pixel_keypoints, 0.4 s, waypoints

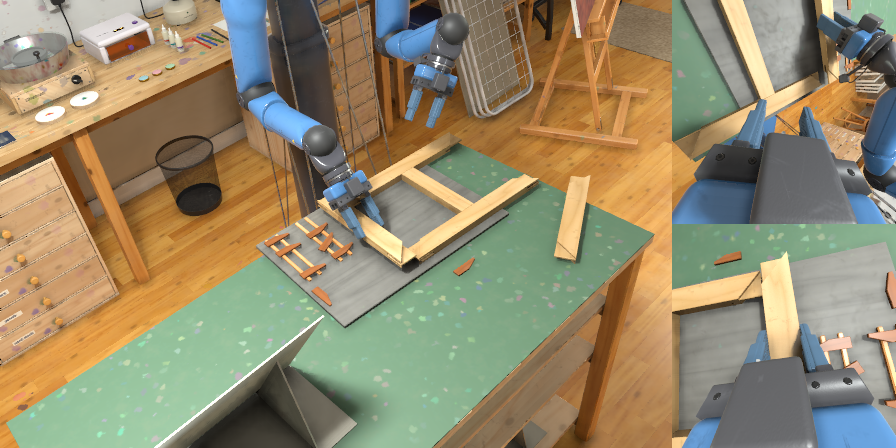R 74 8 1467, 50 87 6, -78 48 -41, 45. L 206 -256 1580, -32 93 19, -91 -24 -33, 49. Base. Camera 1028, -11 -75 -65

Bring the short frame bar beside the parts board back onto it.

R508447512543507510525523513 L600271500 B500500500
